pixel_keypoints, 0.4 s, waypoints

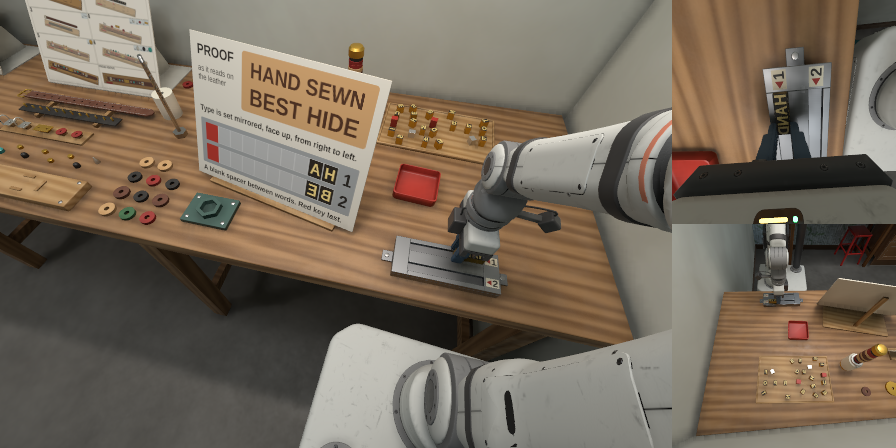R 240 55 575, -1 56 83, -23 80 -55, 17. Base. Camera 541, 0 -56 -83

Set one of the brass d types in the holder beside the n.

R646487500620523507620557492
